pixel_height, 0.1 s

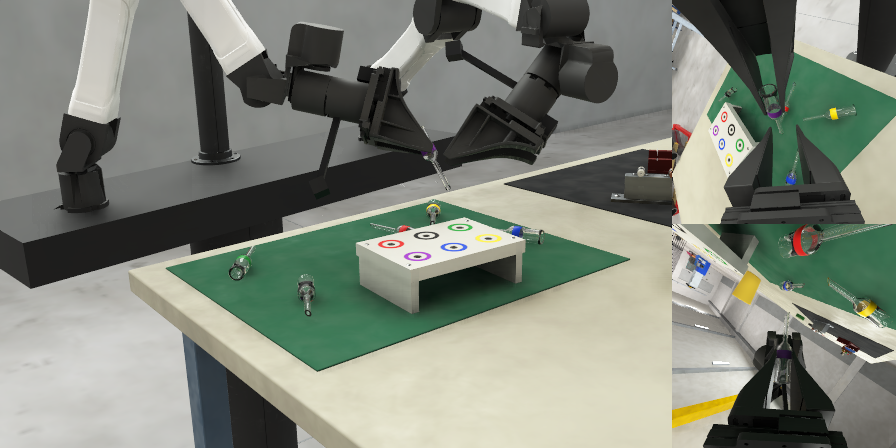R 109 242 1091, 95 21 -22, 11 44 89, 19. L 147 251 1091, -63 73 -28, 15 47 87, 32. Camera 359, -1 30 95, 100 5 0

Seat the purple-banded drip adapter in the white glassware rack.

R422150120508506505496 L454152108496508494500
